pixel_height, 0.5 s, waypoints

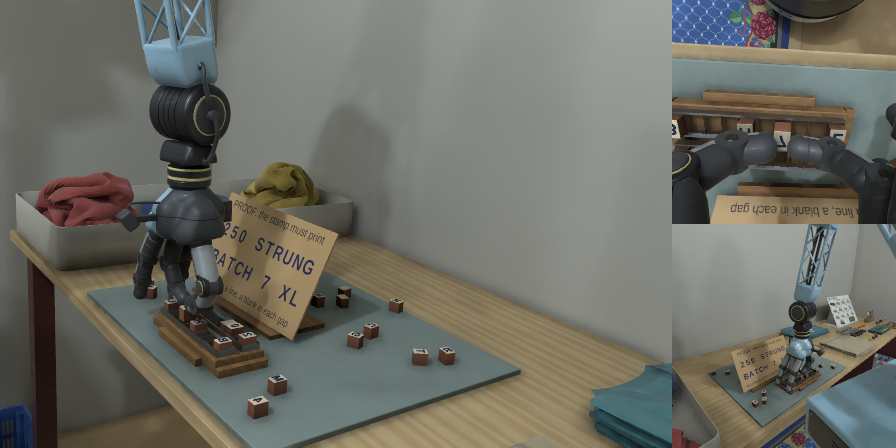R -184 383 965, 2 100 -1, -60 2 80, 8, tips 0 -18 158, 30 100 174, 0 13 160, -30 100 174. Base. Camera 443, 2 25 97, 100 -8 0

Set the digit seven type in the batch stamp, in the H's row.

R187311052500500500492t500502499i500500500m500495497r500501500 B500500500
